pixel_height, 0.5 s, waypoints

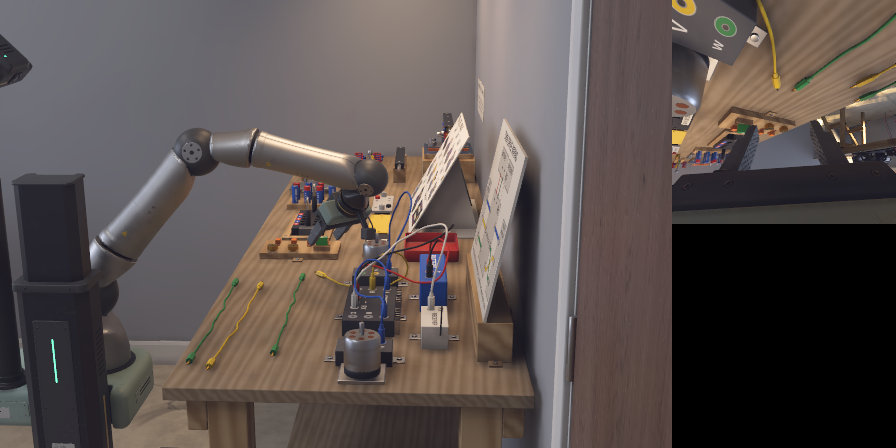R -33 565 2000, -42 71 56, -80 0 -60, 60. Base. Camera 670, 0 26 97, 100 2 0

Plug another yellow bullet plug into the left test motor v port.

R322270016500502499458 B500500500
